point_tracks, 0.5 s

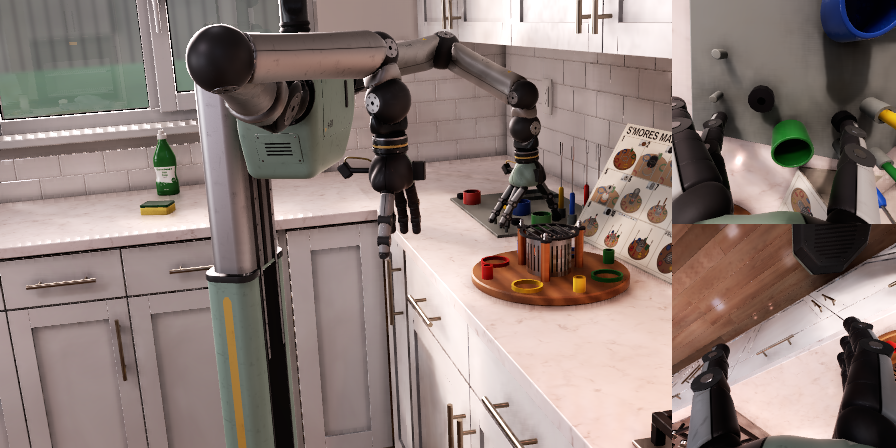R 101 22 1382, 6 96 26, 30 -26 92, 126, tips 0 -75 145, 23 74 147, 0 74 147, -23 74 147. L 500 -19 2060, 13 95 27, 91 -22 34, 126, tips 0 78 144, 23 -103 129, 0 -74 147, -23 -102 129. Base. Camera 573, -7 -96 -26
0: (390.3, 167.1, 1.351)
1: (383.3, 247.9, 1.315)
2: (402.9, 224.3, 1.449)
3: (0.000, -0.075, 0.145)
4: (0.023, 0.074, 0.147)
5: (0.000, 0.074, 0.147)
6: (-0.023, 0.074, 0.147)
10: (526.8, 170.2, 2.027)
11: (553.1, 209.4, 2.084)
12: (505.8, 221.9, 2.035)
13: (0.000, 0.078, 0.144)
14: (0.023, -0.103, 0.129)
15: (0.000, -0.074, 0.147)
16: (-0.023, -0.102, 0.129)
base: (0.000, 0.000, 0.000)

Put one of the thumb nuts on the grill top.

0: (390.6, 167.1, 1.351)
1: (383.5, 247.9, 1.315)
2: (403.1, 224.3, 1.449)
10: (514.5, 171.0, 2.034)
11: (539.0, 210.8, 2.091)
12: (494.6, 221.8, 2.043)
13: (0.000, 0.070, 0.147)
14: (0.023, -0.102, 0.129)
